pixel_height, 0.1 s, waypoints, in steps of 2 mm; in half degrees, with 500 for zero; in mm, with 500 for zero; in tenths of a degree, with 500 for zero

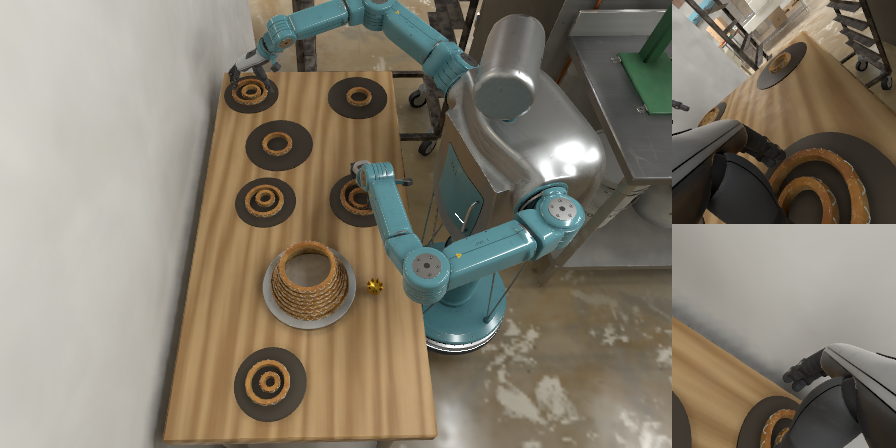R -253 979 1124, -1 100 -1, -98 -1 17, 96, tips 15 -10 124, 21 104 125, 4 104 125. L 85 1054 789, 0 100 2, 29 2 -96, 96, tips 15 10 124, 21 -102 126, 4 -104 126. Base. Camera 1976, 0 84 54, 100 -1 0

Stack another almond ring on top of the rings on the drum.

R248081488501518500500t500500500i500500500m500500500 L363189461t500500500i500498499m500501500 B500500500
